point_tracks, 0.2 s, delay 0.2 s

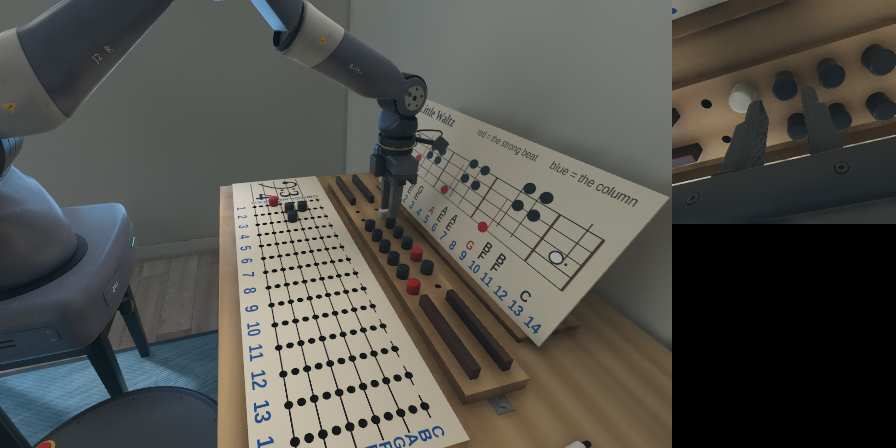R 111 -34 729, -2 87 50, 27 49 -83, 30. Base. Camera 383, 1 -86 -50
0: (394.4, 150.3, 0.669)
1: (383.8, 201.2, 0.750)
2: (393.4, 212.0, 0.709)
base: (0.000, 0.000, 0.000)

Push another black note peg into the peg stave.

0: (397.0, 152.1, 0.670)
1: (386.5, 202.8, 0.751)
2: (396.3, 213.7, 0.710)
